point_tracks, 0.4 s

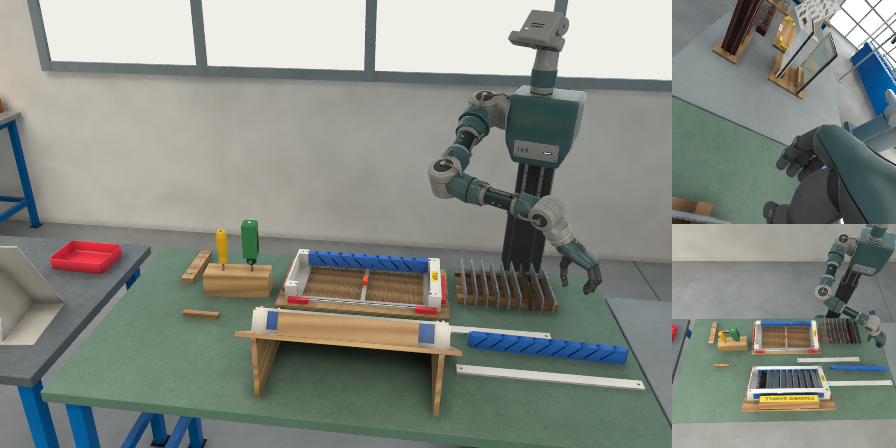R 638 159 1536, -1 90 43, 93 17 -33, 37, tips 15 21 125, 21 73 126, 4 73 125, -12 73 122, -28 75 109. Base. Camera 926, 0 -90 -43
0: (583.8, 242.9, 1.484)
1: (563.7, 280.8, 1.545)
2: (586.5, 285.2, 1.526)
3: (0.015, 0.021, 0.125)
4: (0.021, 0.073, 0.126)
5: (0.004, 0.073, 0.125)
6: (-0.012, 0.073, 0.122)
7: (-0.028, 0.075, 0.109)
base: (0.000, 0.000, 0.000)

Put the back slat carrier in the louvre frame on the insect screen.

0: (584.9, 247.4, 1.456)
1: (565.1, 284.5, 1.523)
2: (587.0, 292.0, 1.491)
7: (-0.028, 0.076, 0.109)
